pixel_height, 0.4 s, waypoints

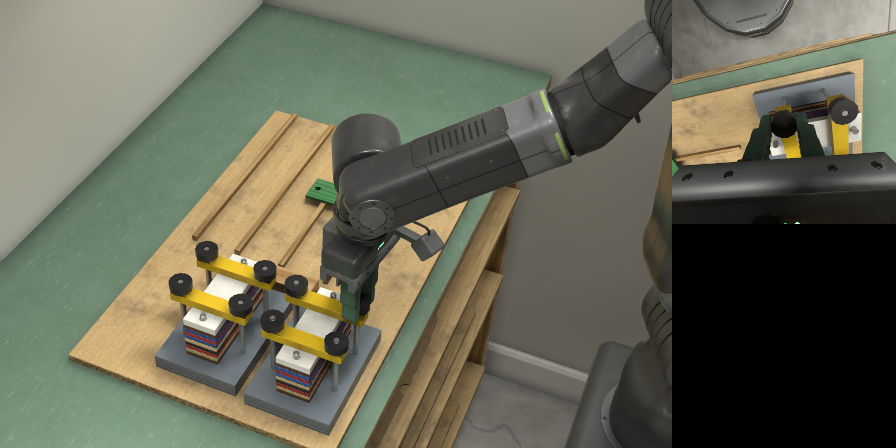R 52 879 845, 0 100 0, -52 0 -86, 27. Base. Camera 1008, 2 66 75, 100 -3 0

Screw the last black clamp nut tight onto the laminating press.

R357301128500613500490 B500500500
